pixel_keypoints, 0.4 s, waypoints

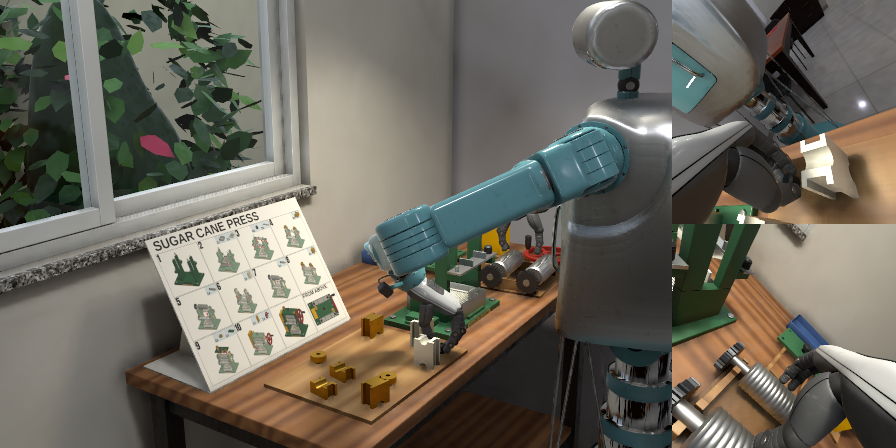R 458 58 1878, 3 97 25, -85 -11 52, 66, tips 15 6 124, 21 87 125, 4 88 125. L 205 237 1488, 3 95 31, -99 -1 10, 10, tips 15 -35 124, 22 -58 126, 4 -60 125. Base. Camera 647, -2 -97 -26

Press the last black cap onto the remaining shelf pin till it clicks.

R684463500699537501667530499t500500500i499500500m500500500 L610538496603624495613623498t502486496i499509496m500504498
